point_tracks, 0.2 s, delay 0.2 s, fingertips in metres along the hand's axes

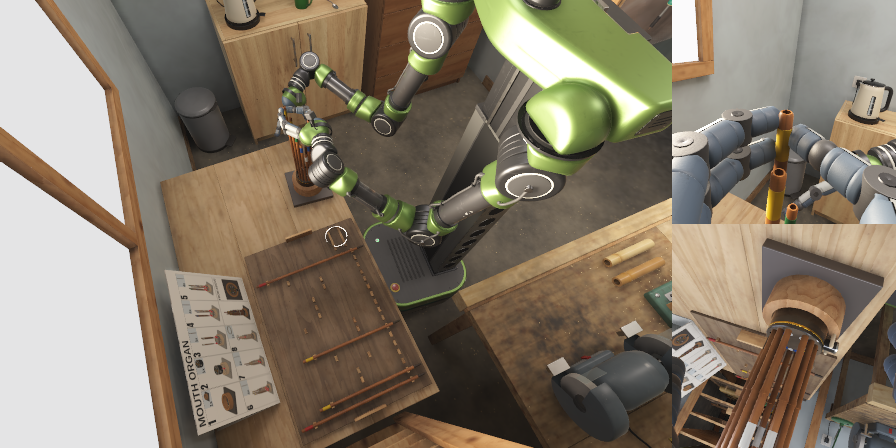R -150 -346 1261, 1 94 35, 82 -21 53, 126, tips 0 -75 146, 12 74 147, -12 74 147. L -144 -324 983, -74 -60 31, 67 -67 30, 4, tips 0 11 145, 12 -10 147, -12 -10 146. Base. Camera 1911, 0 -45 -90
0: (292.8, 95.7, 1.219)
1: (276.9, 131.5, 1.222)
2: (311.5, 128.8, 1.300)
3 thumb: (0.000, -0.075, 0.146)
4 index: (0.012, 0.074, 0.147)
5 middle: (-0.012, 0.074, 0.147)
10: (315.4, 132.8, 0.945)
11: (288.5, 109.2, 0.986)
12: (282.6, 113.9, 0.979)
13 thumb: (0.000, 0.011, 0.145)
14 index: (0.012, -0.010, 0.147)
15 middle: (-0.012, -0.010, 0.146)
base: (0.000, 0.000, 0.000)

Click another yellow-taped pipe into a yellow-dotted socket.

0: (292.9, 95.7, 1.219)
1: (276.9, 131.5, 1.222)
2: (311.5, 128.8, 1.300)
10: (315.4, 133.6, 0.950)
11: (288.2, 110.5, 0.990)
12: (283.2, 114.5, 0.984)
13 thumb: (0.000, 0.001, 0.141)
14 index: (0.012, -0.001, 0.143)
15 middle: (-0.012, -0.001, 0.142)
